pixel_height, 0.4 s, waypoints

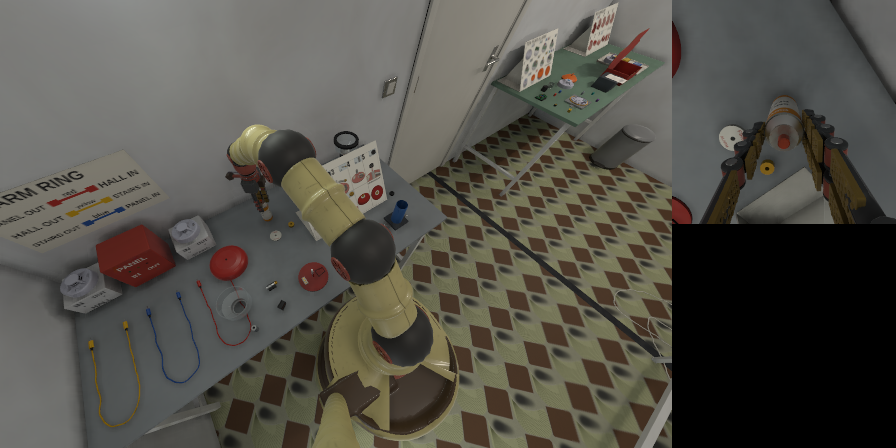R -320 816 617, 0 100 0, 4 0 100, 43. Base. Camera 932, 0 85 53, 100 0 0

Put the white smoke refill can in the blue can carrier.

R261199166500491500492 B500500500
